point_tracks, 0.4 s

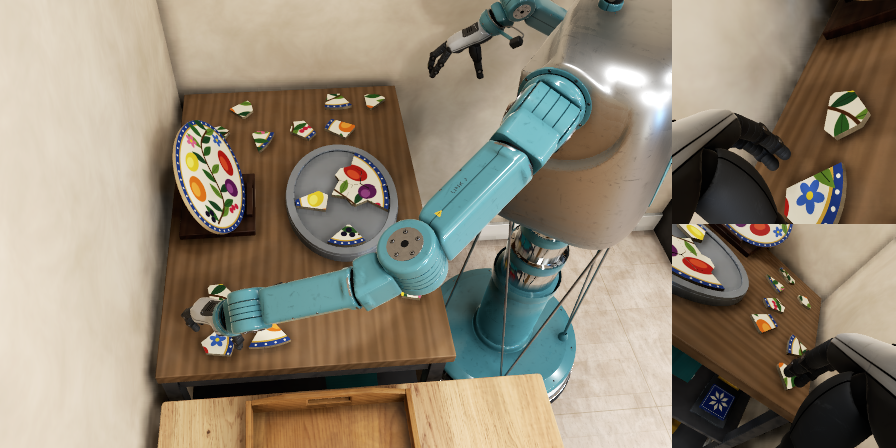R 300 -376 1525, -2 62 78, -100 -6 3, 96, tips 15 -12 123, 21 106 124, 4 106 125. L -229 212 1184, -2 62 78, 88 38 -28, 78, tips 15 0 125, 24 -93 125, 7 -93 125. Base. Camera 1107, 2 -62 -78
0: (464.1, 30.4, 1.432)
1: (478.7, 73.5, 1.524)
2: (432.1, 71.1, 1.527)
3: (0.015, -0.012, 0.123)
4: (0.021, 0.106, 0.124)
5: (0.004, 0.106, 0.125)
10: (208.0, 300.0, 1.090)
11: (237.9, 343.7, 1.170)
12: (196.1, 321.7, 1.198)
13: (0.015, 0.000, 0.125)
14: (0.024, -0.093, 0.125)
15: (0.007, -0.093, 0.125)
base: (0.000, 0.000, 0.000)

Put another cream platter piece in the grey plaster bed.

0: (464.1, 30.5, 1.431)
1: (478.8, 73.5, 1.524)
2: (432.1, 71.1, 1.527)
10: (210.0, 306.7, 1.108)
11: (237.4, 348.3, 1.189)
12: (199.9, 328.4, 1.214)
13: (0.015, -0.004, 0.125)
14: (0.024, -0.088, 0.125)
15: (0.007, -0.088, 0.125)
